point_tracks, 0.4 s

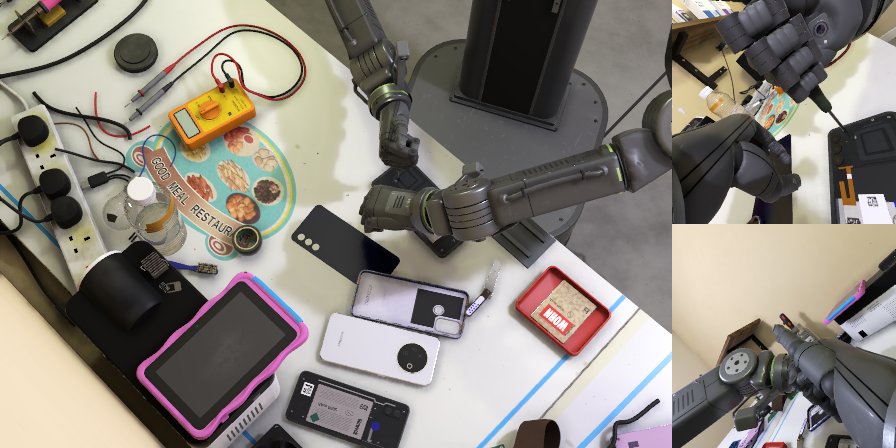R 137 -88 1375, 77 54 -34, -64 64 -43, 0, tips 59 78 67, 19 36 49, 5 34 43, -10 33 39, -23 30 41. L 66 -11 1460, -17 32 93, 93 38 4, 6, tips 13 -26 104, 13 -53 105, 6 -37 63, -8 -34 55, -18 -33 50. Base. Camera 1380, -3 -39 -92
0: (366.2, 117.6, 1.416)
1: (436.6, 156.1, 1.379)
2: (428.1, 164.8, 1.371)
3: (0.059, 0.078, 0.067)
4: (0.019, 0.036, 0.049)
5: (0.005, 0.034, 0.043)
6: (-0.010, 0.033, 0.039)
7: (-0.023, 0.030, 0.041)
10: (397.2, 187.3, 1.348)
11: (387.1, 218.7, 1.460)
12: (371.0, 212.1, 1.459)
13: (0.013, -0.026, 0.104)
14: (0.013, -0.053, 0.105)
15: (0.006, -0.037, 0.063)
16: (-0.008, -0.034, 0.055)
17: (-0.018, -0.033, 0.050)
base: (0.000, 0.000, 0.000)

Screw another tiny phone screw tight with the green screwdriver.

0: (380.0, 111.0, 1.425)
1: (430.2, 168.7, 1.378)
2: (418.4, 174.1, 1.372)
3: (0.054, 0.081, 0.067)
4: (0.019, 0.037, 0.047)
5: (0.005, 0.037, 0.044)
6: (-0.010, 0.035, 0.039)
7: (-0.024, 0.031, 0.040)
10: (398.0, 187.1, 1.348)
11: (387.8, 218.6, 1.460)
12: (371.8, 212.1, 1.459)
13: (0.012, -0.026, 0.104)
17: (-0.017, -0.033, 0.050)
